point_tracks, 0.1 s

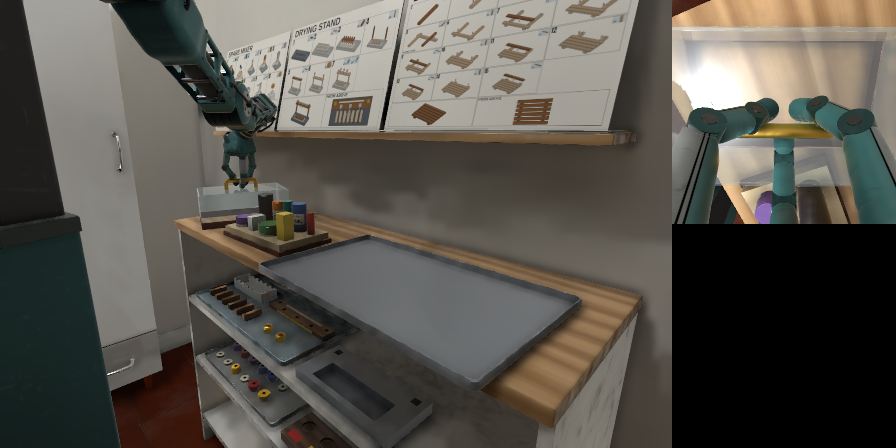R -295 -131 1173, -9 88 48, 99 15 -9, 13, tips 0 -14 153, 12 7 153, -14 8 152. Camera 287, -1 -97 -25
0: (238.7, 143.1, 1.116)
1: (234.9, 180.1, 1.174)
2: (245.2, 181.5, 1.171)
3: (0.000, -0.014, 0.153)
4: (0.012, 0.007, 0.153)
5: (-0.014, 0.008, 0.152)

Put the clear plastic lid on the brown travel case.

0: (238.8, 143.1, 1.116)
1: (236.2, 180.2, 1.174)
2: (243.9, 181.3, 1.172)
3: (0.000, -0.009, 0.153)
4: (0.008, 0.004, 0.153)
5: (-0.010, 0.006, 0.152)
